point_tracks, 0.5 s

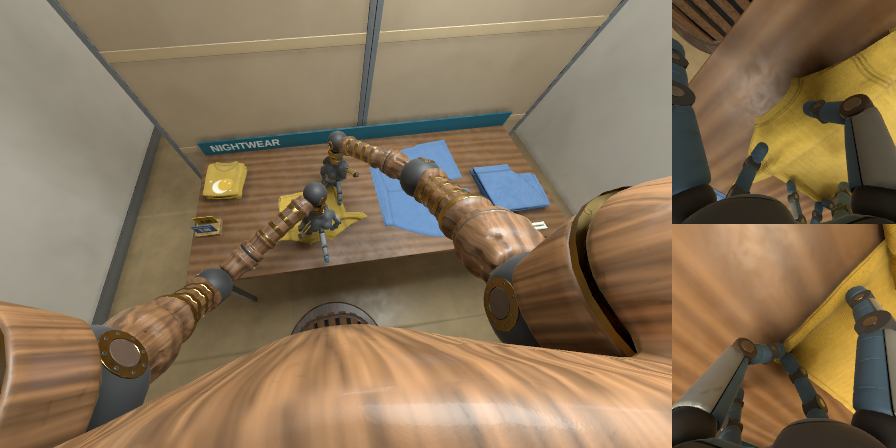R -17 -204 1155, -8 46 89, -95 23 -21, 0, tips 0 -11 177, 116 0 177, 0 7 174, -116 0 177. L -68 27 1002, 1 45 89, -98 19 -9, 80, tips 0 50 179, 146 0 157, 0 -50 179, -146 0 157. Base. Camera 970, 0 -45 -89
0: (333.5, 167.7, 1.049)
1: (333.6, 183.0, 1.157)
2: (329.9, 183.8, 1.153)
3: (0.000, -0.011, 0.177)
4: (0.116, 0.000, 0.177)
5: (0.000, 0.007, 0.174)
6: (-0.116, 0.000, 0.177)
10: (317.8, 216.2, 0.895)
11: (308.8, 231.2, 0.998)
12: (330.7, 226.9, 1.007)
13: (0.000, 0.050, 0.179)
14: (0.146, 0.000, 0.157)
15: (0.000, -0.050, 0.179)
16: (-0.146, 0.000, 0.157)
base: (0.000, 0.000, 0.000)

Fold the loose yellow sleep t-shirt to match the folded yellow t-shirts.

0: (333.9, 170.1, 1.041)
1: (333.9, 185.3, 1.150)
2: (330.2, 186.1, 1.146)
3: (0.000, 0.012, 0.160)
4: (0.115, 0.000, 0.177)
5: (0.000, -0.022, 0.151)
10: (318.4, 219.5, 0.889)
11: (309.0, 234.2, 0.991)
12: (331.1, 229.9, 1.000)
15: (0.000, -0.050, 0.178)
16: (-0.145, 0.000, 0.157)
base: (0.014, 0.000, 0.000)
